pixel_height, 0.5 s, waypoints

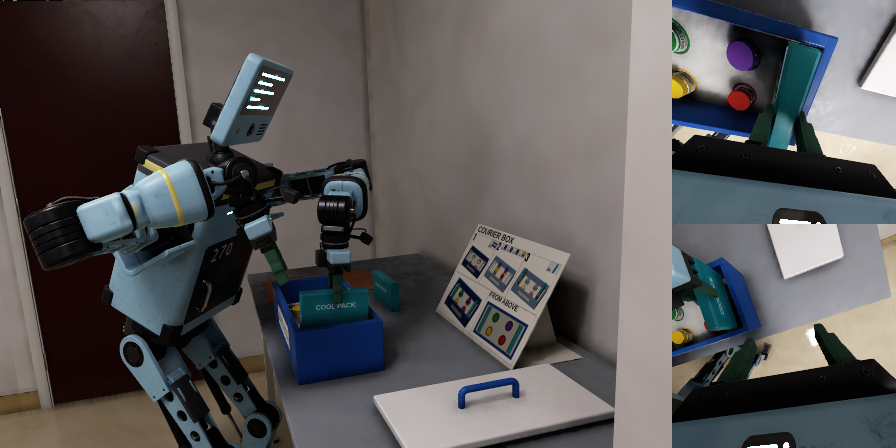R -126 282 996, 34 94 5, 14 1 -99, 81. L -27 403 1187, -6 100 -1, 24 1 -97, 30. Base. Camera 591, -1 19 98, 100 6 0

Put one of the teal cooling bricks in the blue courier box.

R280271310500500500500 L336313142499499505491 B500500500
